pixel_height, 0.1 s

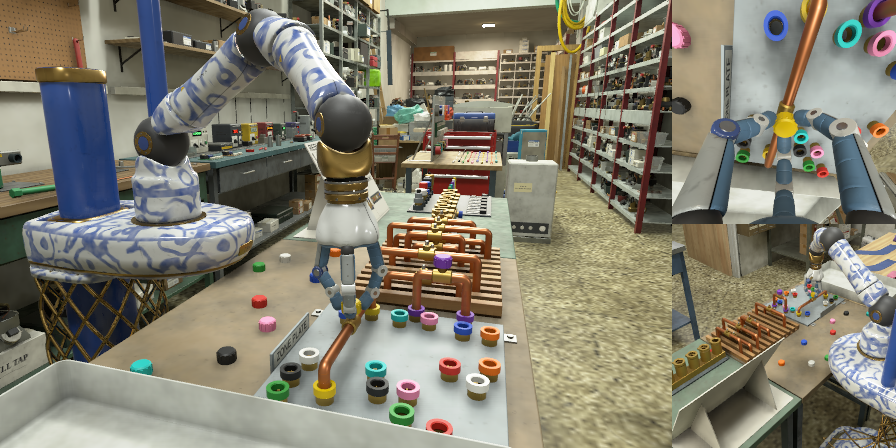R 18 274 624, 3 100 -2, 84 -4 -54, 23, tips 0 -18 147, 18 10 146, -16 10 146. Base. Camera 338, 0 24 97, 100 1 0

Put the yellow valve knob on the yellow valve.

R349302063500500500504t500498500i503501500m498501500 B500500500
